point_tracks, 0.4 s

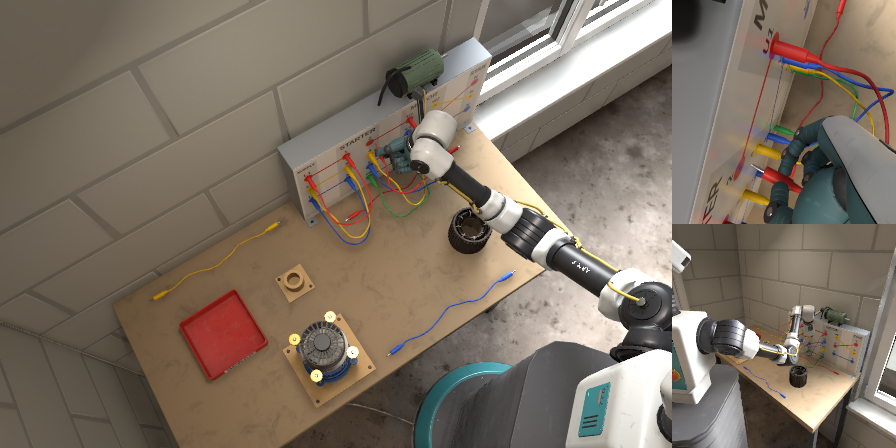R 104 -163 1369, -83 23 50, 52 3 85, 0, tips 21 35 106, 21 55 108, 6 45 62, -10 43 56, -22 42 51. Base. Camera 1418, -5 -39 -92
0: (421.2, 142.2, 1.309)
1: (375.2, 156.5, 1.360)
2: (379.0, 157.6, 1.378)
3: (0.021, 0.035, 0.106)
4: (0.021, 0.055, 0.108)
5: (0.006, 0.045, 0.062)
6: (-0.010, 0.043, 0.056)
7: (-0.022, 0.042, 0.051)
base: (0.000, 0.000, 0.000)

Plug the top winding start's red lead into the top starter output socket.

0: (421.2, 142.0, 1.308)
1: (375.2, 156.3, 1.360)
2: (378.9, 157.4, 1.377)
3: (0.023, 0.046, 0.101)
4: (0.021, 0.045, 0.102)
6: (-0.010, 0.044, 0.056)
7: (-0.021, 0.042, 0.051)
